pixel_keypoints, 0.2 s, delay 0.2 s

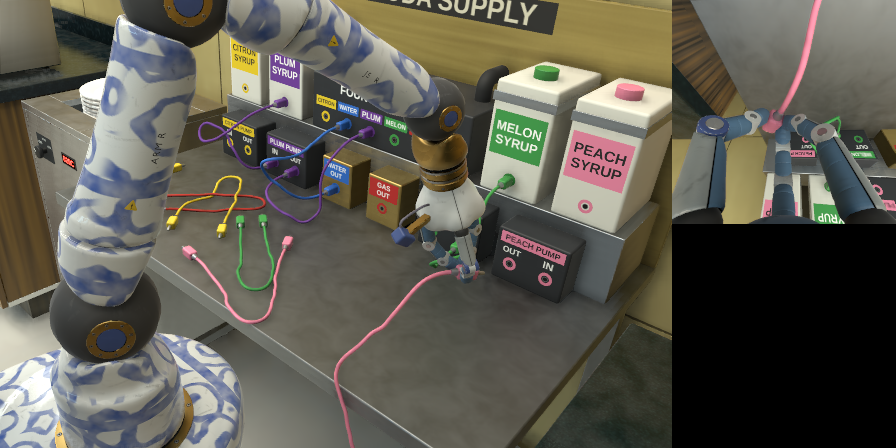R 177 56 870, 24 77 59, -19 -56 80, 8, tips 0 -26 145, 4 1 146, -5 1 147. Base. Camera 648, 4 -87 -49

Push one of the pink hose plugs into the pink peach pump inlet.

R640517531662596548635572553t500525488i467483469m535482467
